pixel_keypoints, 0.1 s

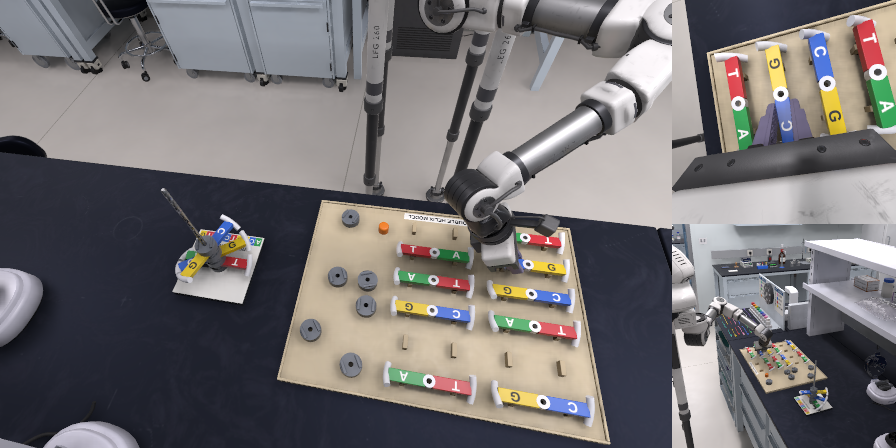R 344 73 680, 61 52 60, -19 83 -53, 19. Base. Camera 668, -6 -53 -84

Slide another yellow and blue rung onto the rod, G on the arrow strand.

R658499478678539477680559484
